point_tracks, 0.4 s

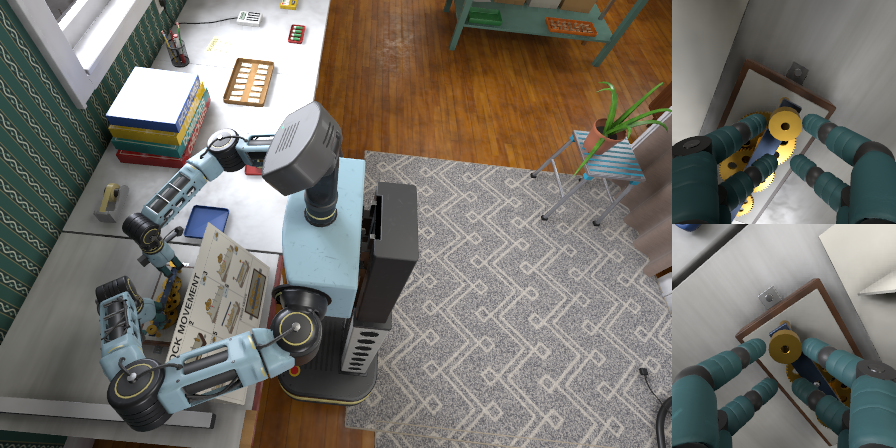R -509 130 1143, -7 53 85, 78 55 -28, 28, tips 19 -22 131, 19 22 131, -19 14 128, -19 -13 128. L -518 276 1052, -7 52 85, -92 30 -26, 28, tips 19 22 131, 19 -22 131, -19 -13 128, -19 13 128. Base. Camera 1166, 7 -53 -85
0: (154.1, 247.2, 1.041)
1: (162.2, 261.3, 1.149)
2: (172.6, 270.6, 1.136)
3: (0.019, -0.022, 0.131)
4: (0.019, 0.022, 0.131)
5: (-0.019, 0.014, 0.128)
6: (-0.019, -0.013, 0.128)
10: (133.0, 307.6, 0.950)
11: (140.4, 325.2, 1.046)
12: (158.3, 318.8, 1.058)
13: (0.019, 0.022, 0.131)
14: (0.019, -0.022, 0.131)
15: (-0.019, -0.013, 0.128)
16: (-0.019, 0.013, 0.128)
base: (0.000, 0.000, 0.000)

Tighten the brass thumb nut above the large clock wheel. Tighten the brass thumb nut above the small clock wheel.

0: (160.6, 248.0, 1.042)
1: (165.5, 269.3, 1.137)
2: (181.3, 263.8, 1.150)
5: (-0.019, 0.021, 0.131)
6: (-0.019, -0.021, 0.131)
10: (126.2, 313.6, 0.941)
11: (140.6, 336.4, 1.030)
12: (146.3, 319.0, 1.055)
15: (-0.019, -0.021, 0.130)
16: (-0.019, 0.021, 0.131)
